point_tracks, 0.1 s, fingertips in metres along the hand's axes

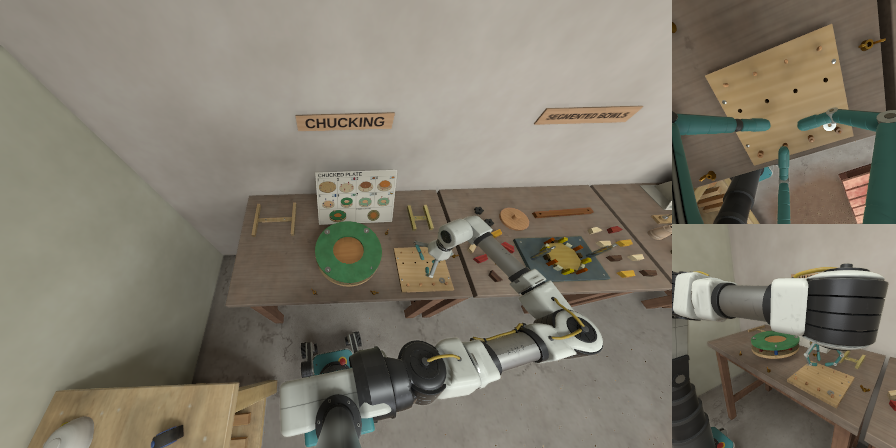R 401 184 1001, 1 53 85, 67 63 -39, 40, tips 0 -27 167, 23 13 167, -22 13 167. Base. Head -10 58. Camera 1006, -1 -53 -85
0: (434.7, 253.1, 0.899)
1: (419.2, 259.6, 1.012)
2: (430.3, 269.0, 0.989)
3 thumb: (0.000, -0.027, 0.167)
4 index: (0.023, 0.013, 0.167)
5 middle: (-0.022, 0.013, 0.167)
base: (0.000, 0.000, 0.000)
head: (-0.174, 1.012)

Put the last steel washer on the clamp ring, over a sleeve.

0: (451.0, 262.7, 0.887)
1: (433.5, 268.3, 1.001)
2: (445.2, 277.7, 0.978)
4 index: (0.022, 0.013, 0.167)
head: (-0.173, 1.012)
